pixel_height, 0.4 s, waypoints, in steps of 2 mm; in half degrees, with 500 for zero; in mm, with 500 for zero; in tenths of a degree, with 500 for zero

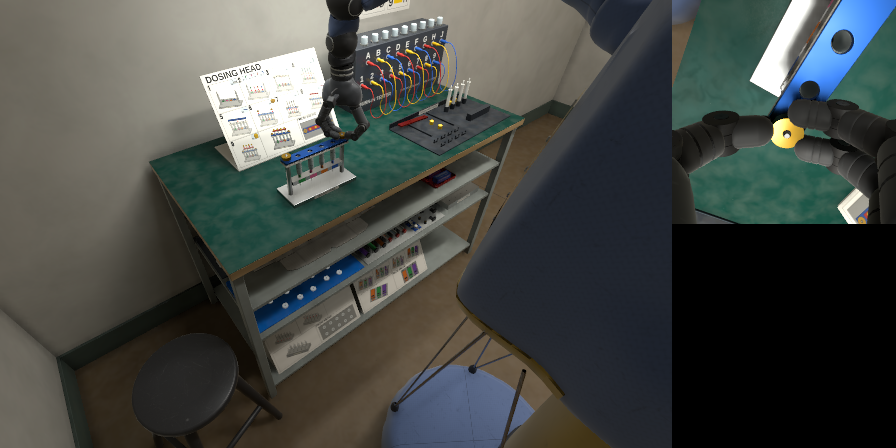R 15 536 942, 1 100 0, -90 1 43, 13, tips 0 -19 157, 15 12 158, -15 19 160. Base. Camera 1474, 0 68 73, 100 1 0

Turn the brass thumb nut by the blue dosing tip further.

R341136470500490500501t500499500i500502500m500501500 B500500500
